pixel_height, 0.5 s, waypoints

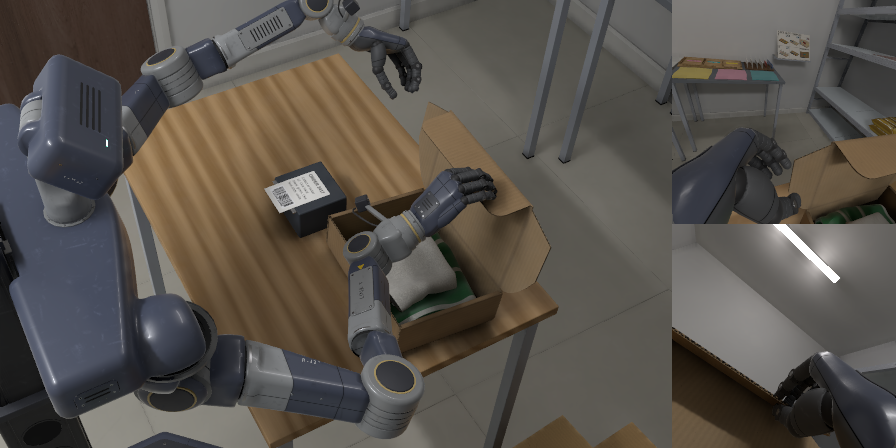R 255 1095 1066, 85 28 45, 24 -96 13, 0, tips 15 41 124, 21 55 125, 4 56 125, -13 55 123, -27 59 109. L 134 1100 1331, 32 71 -63, -89 0 -45, 31, tips 15 -24 125, 21 -70 125, 4 -70 125, -12 -70 121, -27 -72 109. Base. Camera 1380, 0 75 66, 100 0 0

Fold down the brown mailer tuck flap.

R482197248513501474500t502515495i500491496m500495497r501496498l500500500 L402087280500500500500t500500500i500500500m500499500l500500500 B500500500
